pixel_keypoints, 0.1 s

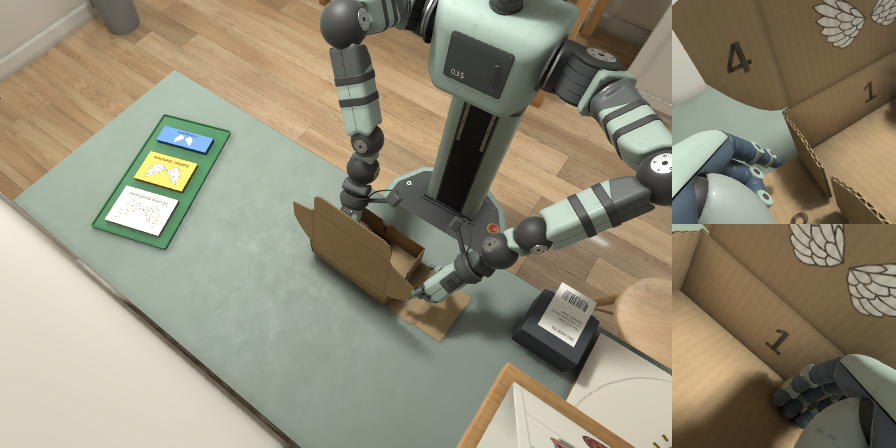R 38 56 1122, 18 59 79, -64 68 -36, 44, tips 13 12 104, 18 68 105, 3 68 105, -10 68 102. L 182 129 1046, -33 13 94, 67 -67 32, 61, tips 13 10 103, 13 -89 104, 5 -36 62, -9 -34 56. Base. Camera 1878, -3 -48 -88

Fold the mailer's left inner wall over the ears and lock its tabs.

R505493511524520512505552512t500500500m498512503r500500500 L611587501593568501569609499t500500500i500500500m500500500r500500500 B500500500
